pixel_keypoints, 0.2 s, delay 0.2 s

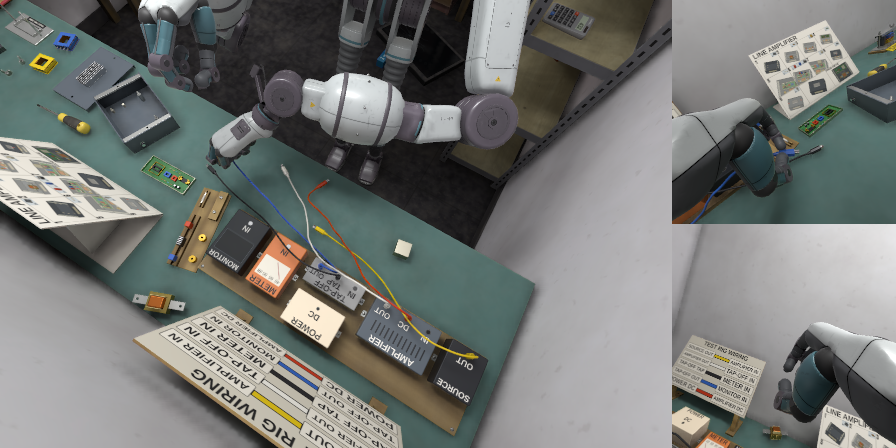R -221 -208 507, 2 88 47, -34 45 -83, 5, tips 24 40 133, 26 77 135, 9 54 93. L -275 -169 854, -31 31 90, 73 -53 44, 0, tips 24 -44 133, 27 -71 136, 9 -56 78. Base. Camera 1650, 3 -33 -94

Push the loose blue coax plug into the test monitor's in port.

R339161501364299504351301497t500500500i500501500m500500499 L387350460394401458386403458t502488494i502512493m500501500 B500500500
